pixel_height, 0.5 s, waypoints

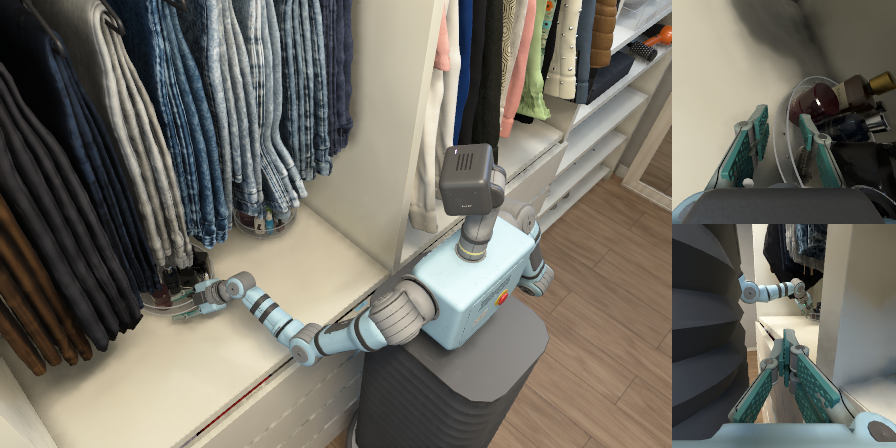R 234 1340 1012, -89 -12 -44, -44 0 90, 0. L -409 1323 880, -81 58 9, -30 -54 79, 40. Camera 1377, 2 74 67, 100 -2 0

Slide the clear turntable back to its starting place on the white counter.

R404274037 L182309078501500500500
